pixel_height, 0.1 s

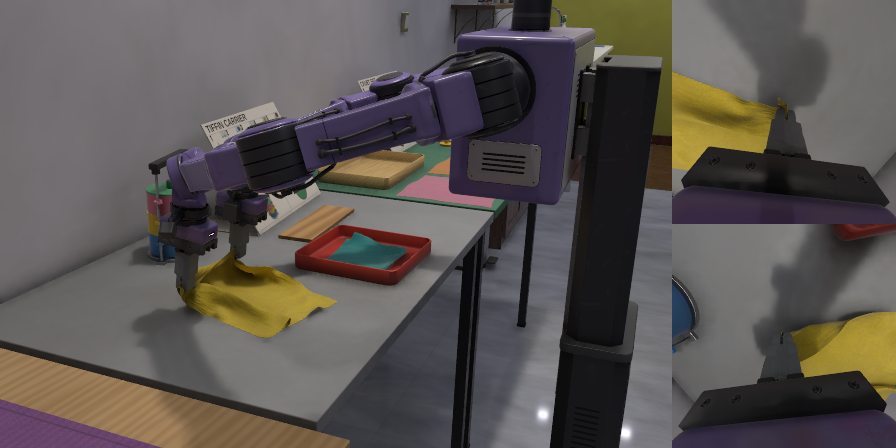R -196 513 1435, -11 99 5, 91 12 -40, 2. L -271 513 1264, -11 99 5, -91 -12 40, 2. Base. Camera 577, 0 30 95, 100 -1 0

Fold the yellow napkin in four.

R227256046501500504499 L174288045501500504499 B500500500
